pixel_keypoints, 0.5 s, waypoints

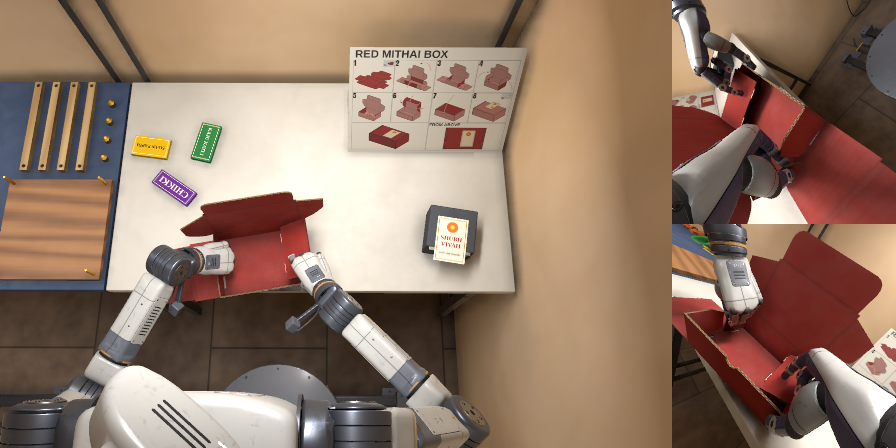R -89 119 1348, -21 11 97, -44 -90 1, 36, tips 15 11 125, 17 81 127, 7 44 66, -9 40 59, -21 40 53. L -298 88 1384, -22 -11 97, -97 -6 -23, 0, tips 16 -40 124, 17 -52 125, 7 -45 63, -10 -43 56, -22 -42 51. Base. Camera 2188, 0 -29 -96

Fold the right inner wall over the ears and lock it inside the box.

R469566502465577502459559502t502512499i499493498m500501497r499502498l500502498 L382564506377551505385552505t501462477i508538474m500500500r500500500l500500500 B500500500
